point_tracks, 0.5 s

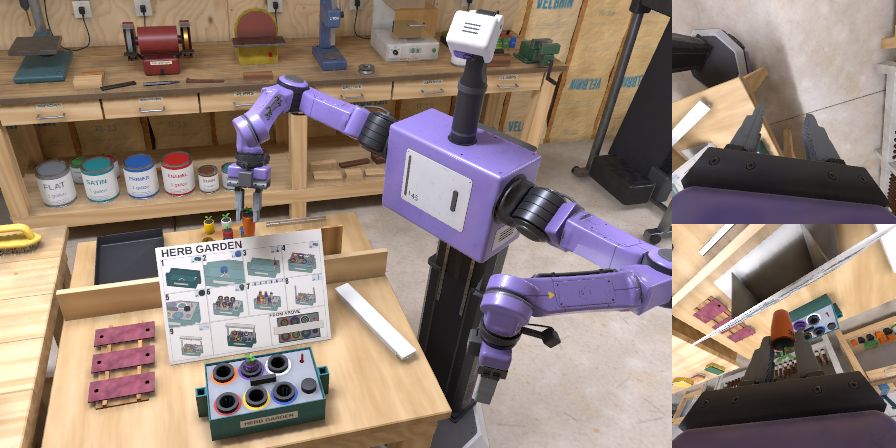R -214 -20 1383, -7 97 25, 99 9 -6, 30. L 273 293 1047, -4 81 58, -27 56 -79, 54. Base. Camera 1152, 4 -81 -59
0: (248.7, 165.8, 1.353)
1: (236.8, 213.8, 1.384)
2: (257.1, 215.6, 1.381)
10: (496.8, 336.7, 0.977)
11: (482.2, 398.0, 1.018)
12: (484.6, 366.6, 1.076)
base: (0.000, 0.000, 0.000)

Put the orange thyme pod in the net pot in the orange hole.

0: (244.3, 217.7, 1.286)
1: (226.2, 261.0, 1.333)
2: (240.6, 269.5, 1.311)
10: (496.7, 336.7, 0.977)
11: (482.1, 398.0, 1.018)
12: (484.6, 366.6, 1.076)
